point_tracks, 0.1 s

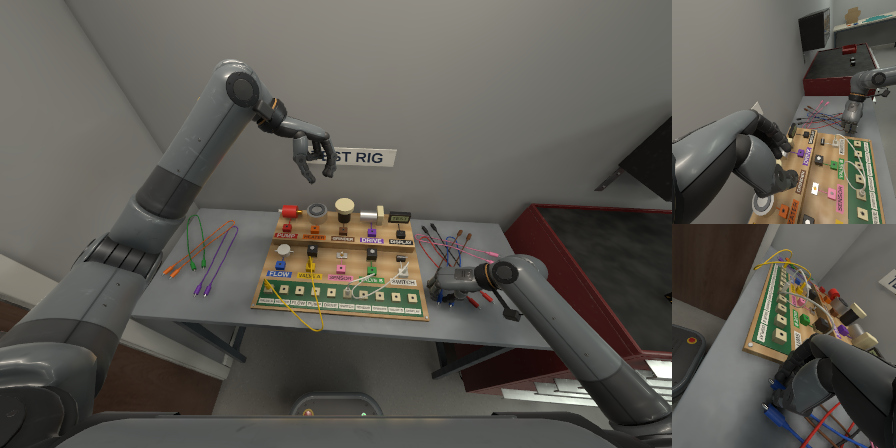R 301 211 648, -1 66 75, -91 -31 26, 9, tips 17 32 124, 24 58 125, 6 57 125, -13 40 66. L -37 -114 510, 20 83 52, -81 44 -39, 27, tips 17 -25 123, 25 -68 125, 6 -68 125, -13 -40 67. Base. Head 0 49. Camera 642, 0 -66 -75
0: (456.2, 275.6, 0.558)
1: (444.4, 297.8, 0.644)
2: (433.9, 293.8, 0.652)
3: (0.017, 0.032, 0.124)
4: (0.024, 0.058, 0.125)
5: (0.006, 0.057, 0.125)
6: (-0.013, 0.040, 0.066)
10: (304.4, 116.0, 0.448)
11: (309.8, 176.6, 0.501)
12: (327.0, 169.4, 0.519)
13: (0.017, -0.025, 0.123)
14: (0.025, -0.068, 0.125)
15: (0.006, -0.068, 0.125)
16: (-0.013, -0.040, 0.067)
base: (0.000, 0.000, 0.000)
head: (0.000, 0.849)

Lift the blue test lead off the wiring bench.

0: (456.1, 275.9, 0.559)
1: (442.7, 297.3, 0.647)
2: (435.5, 294.6, 0.652)
3: (0.018, 0.041, 0.121)
4: (0.024, 0.055, 0.123)
5: (0.006, 0.053, 0.122)
6: (-0.013, 0.040, 0.064)
10: (304.6, 116.0, 0.448)
11: (310.0, 176.5, 0.501)
12: (327.2, 169.4, 0.519)
14: (0.026, -0.068, 0.125)
16: (-0.013, -0.041, 0.067)
